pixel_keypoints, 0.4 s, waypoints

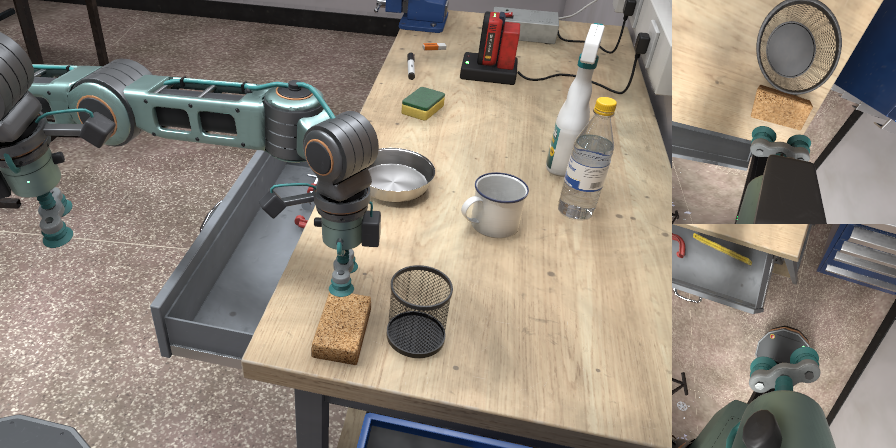R -314 -1 729, 6 71 70, 30 66 -69, 40. L 10 71 851, 2 84 54, -13 54 -83, 40. Camera 826, 1 -80 -60

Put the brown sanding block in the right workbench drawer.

R180370500 L500473498495605508504562505
